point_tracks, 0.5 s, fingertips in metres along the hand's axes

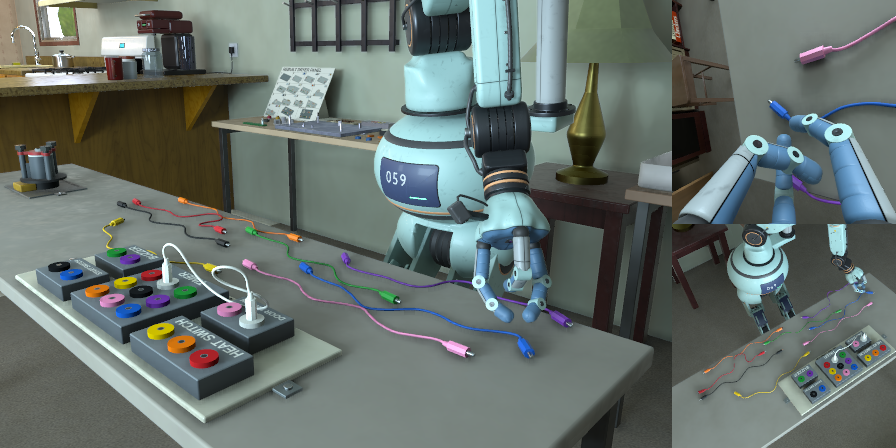R 231 108 747, 1 95 -32, 0 32 95, 23, tips 0 28 102, 14 8 147, -13 8 146. Base. Camera 1068, -1 -96 -28
0: (508.9, 218.2, 0.785)
1: (524.0, 305.5, 0.726)
2: (513.8, 311.7, 0.768)
3 thumb: (0.000, 0.028, 0.102)
4 index: (0.014, 0.008, 0.147)
5 middle: (-0.013, 0.008, 0.146)
base: (0.000, 0.000, 0.000)

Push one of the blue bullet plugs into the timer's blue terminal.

0: (511.9, 240.1, 0.771)
1: (527.7, 330.8, 0.713)
2: (517.0, 335.7, 0.754)
4 index: (0.014, 0.008, 0.146)
5 middle: (-0.013, 0.008, 0.147)
